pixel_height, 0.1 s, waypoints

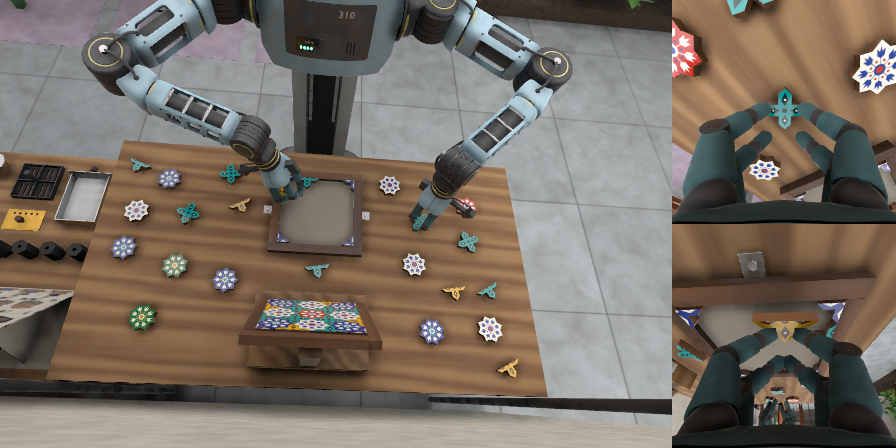R -41 836 472, 37 93 -3, 7 0 100, 12, tips 19 -13 131, 19 16 131, -19 6 130, -19 -6 130. L 299 844 423, 0 100 0, -63 0 -78, 27, tips 19 22 131, 19 -22 131, -19 -22 131, -19 22 131. Base. Camera 897, 7 91 42, 100 -8 0

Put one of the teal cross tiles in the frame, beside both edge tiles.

R294191053500495500488t500510496i500484493m500486493r500514493 L424214049500501500501i500500500m500500500r500500500 B500499500
